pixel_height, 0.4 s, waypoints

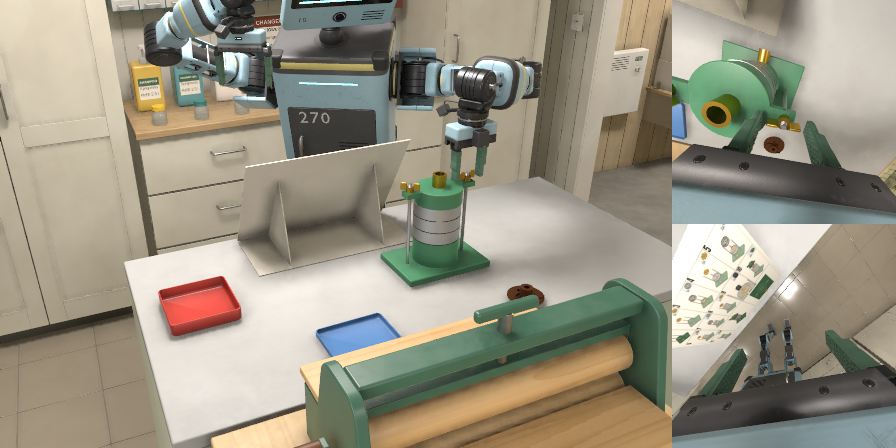R -233 396 1590, 0 100 0, -98 0 18, 110. L 295 571 1385, -1 100 -1, 88 2 47, 58. Base. Camera 794, -1 45 89, 100 2 0

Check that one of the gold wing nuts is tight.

R244079398 L466172223500500500446 B500500500
